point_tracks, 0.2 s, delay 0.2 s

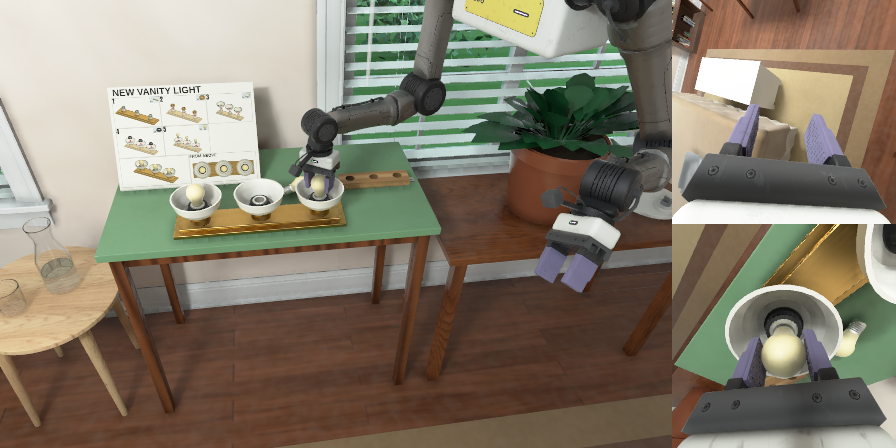R -45 -110 1337, -2 77 63, -91 -28 31, 46. L 370 86 813, -49 87 -2, -24 -11 96, 57. Base. Camera 874, 2 -78 -63
0: (318.5, 144.1, 1.261)
1: (329.6, 185.8, 1.327)
2: (307.7, 179.6, 1.347)
10: (593.7, 212.1, 0.815)
11: (543.6, 270.4, 0.850)
12: (575.5, 280.4, 0.775)
base: (0.000, 0.000, 0.000)

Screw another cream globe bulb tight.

0: (318.5, 144.2, 1.261)
1: (326.8, 189.6, 1.313)
2: (310.6, 176.2, 1.361)
10: (593.3, 212.0, 0.815)
11: (543.2, 270.3, 0.850)
12: (575.1, 280.3, 0.775)
